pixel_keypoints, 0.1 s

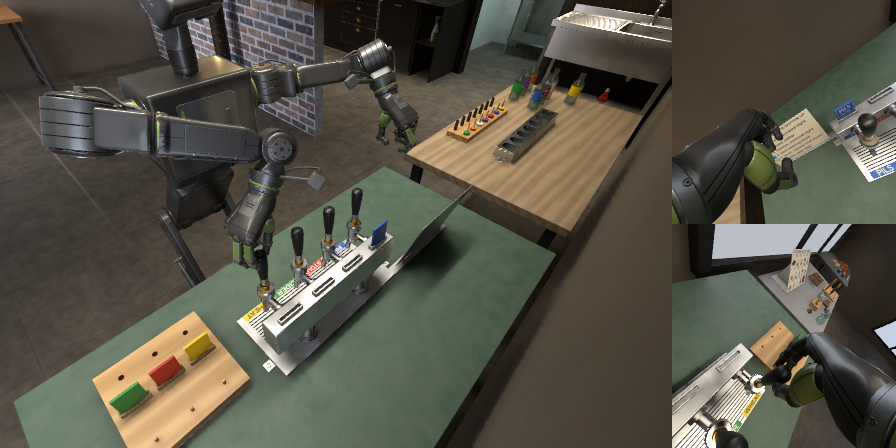R -154 67 679, -2 72 69, -51 58 -63, 21, tips 14 28 124, 24 64 125, 6 63 125, -10 42 56, -22 41 51. L 148 -193 869, -4 73 68, -74 -48 47, 17, tips 17 -24 106, 17 -70 108, 6 -43 74, -10 -40 66, -21 -40 59. Base. Camera 1590, 3 -73 -69

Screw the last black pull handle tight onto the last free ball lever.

R414482500430544490417552510t500500500i500501500m500501500r500499500l500500500 L564320500549383502563393498t500501500i499500499m500500500r500500500l500500500 B500500500
